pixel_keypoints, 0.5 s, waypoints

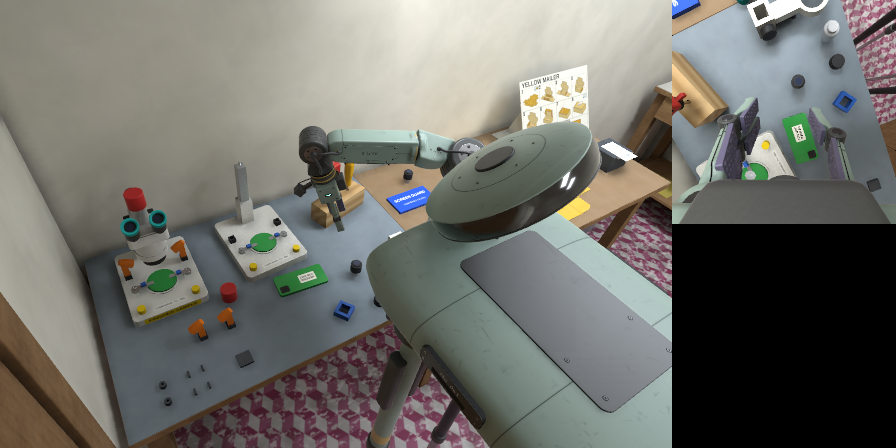R 6 -20 1218, 24 67 70, 12 70 -70, 63. Base. Camera 1036, 6 -72 -69

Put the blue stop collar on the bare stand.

R484547505510581479497613480 B500500500
